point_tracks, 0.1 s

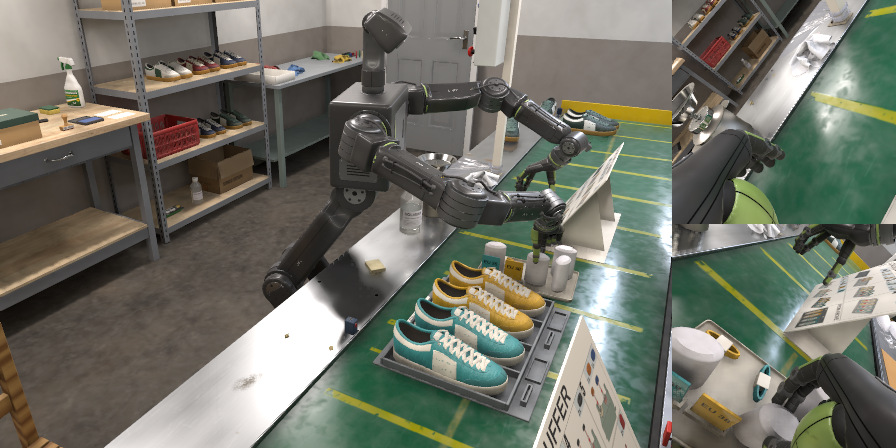R 556 85 1513, 2 90 44, 45 -40 80, 28, tips 15 24 124, 24 67 125, 6 68 125, -10 40 58, -21 40 53. L 666 -103 1814, -2 91 42, 55 36 -75, 94, tips 15 7 124, 21 -101 126, 4 -101 125, -13 -102 121, -28 -99 105. Base. Camera 837, -1 -90 -43
0: (542.6, 214.5, 1.460)
1: (534.9, 257.7, 1.494)
2: (537.7, 249.9, 1.532)
3: (0.015, 0.024, 0.124)
4: (0.024, 0.067, 0.125)
5: (0.006, 0.068, 0.125)
6: (-0.010, 0.040, 0.058)
7: (-0.021, 0.040, 0.053)
10: (542.5, 157.1, 1.764)
11: (550.8, 197.3, 1.771)
12: (522.3, 186.6, 1.857)
13: (0.015, 0.007, 0.124)
14: (0.021, -0.101, 0.126)
15: (0.004, -0.101, 0.125)
16: (-0.013, -0.102, 0.121)
17: (-0.028, -0.099, 0.105)
base: (0.000, 0.000, 0.000)

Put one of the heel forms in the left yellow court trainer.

0: (544.6, 201.8, 1.444)
1: (537.3, 244.6, 1.484)
2: (539.2, 239.2, 1.511)
3: (0.016, 0.033, 0.122)
4: (0.023, 0.062, 0.124)
5: (0.006, 0.064, 0.124)
6: (-0.010, 0.041, 0.057)
7: (-0.021, 0.041, 0.052)
10: (542.5, 157.0, 1.764)
11: (550.8, 197.3, 1.771)
12: (522.2, 186.5, 1.857)
14: (0.020, -0.101, 0.125)
15: (0.004, -0.102, 0.125)
16: (-0.013, -0.101, 0.122)
